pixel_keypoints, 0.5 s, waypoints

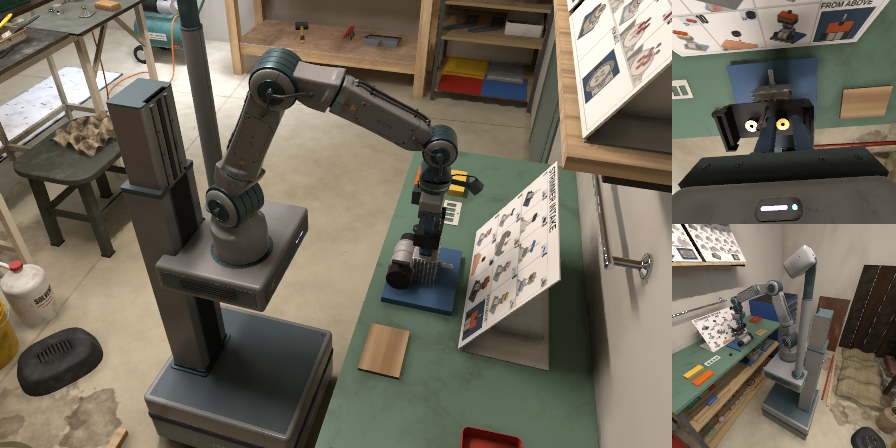R 213 14 1259, 0 77 64, -27 61 -74, 22. Base. Camera 987, 0 -77 -63

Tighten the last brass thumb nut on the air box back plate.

R598444500593502496588513504 B500500500
